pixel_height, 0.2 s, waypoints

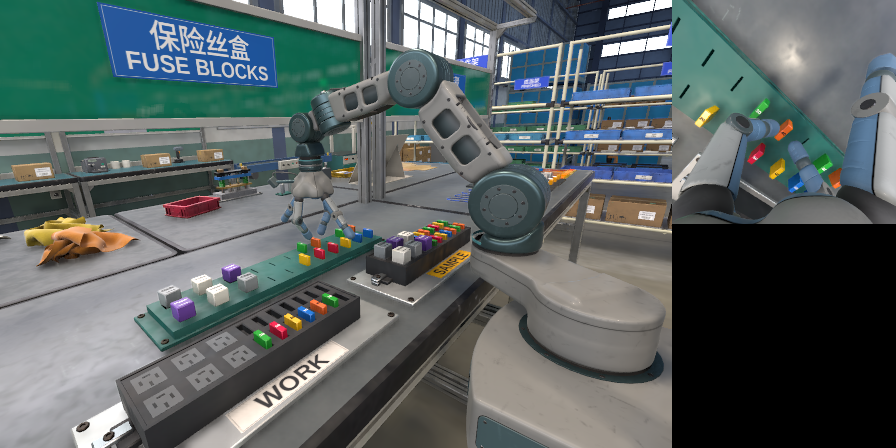R -67 259 807, 0 100 0, 68 0 73, 24, tips 0 -21 157, 124 0 138, 0 21 158, -124 0 138. Base. Camera 326, -1 29 96, 100 4 0

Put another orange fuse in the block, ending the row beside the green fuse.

R314232061500500500493t500505500i500500500m500495500r500500500 B500500500
